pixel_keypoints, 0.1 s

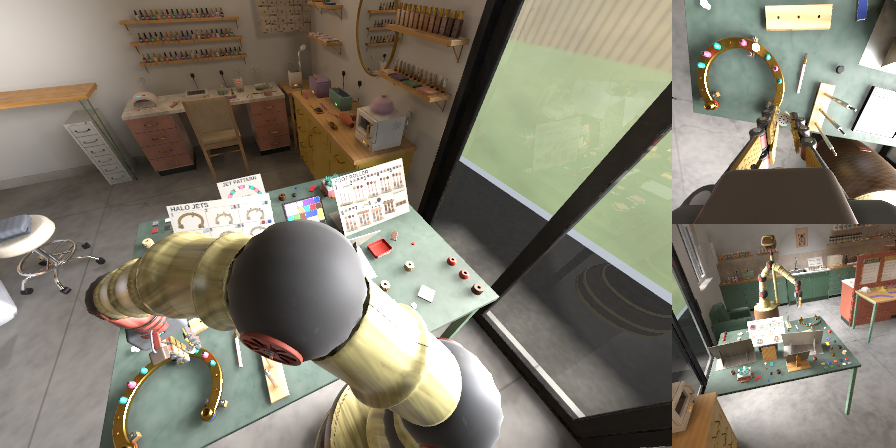R -373 314 622, 0 70 72, 80 -44 42, 19. Base. Camera 950, 0 -70 -71

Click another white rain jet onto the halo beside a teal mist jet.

R334673561351701559359693546 B500500500
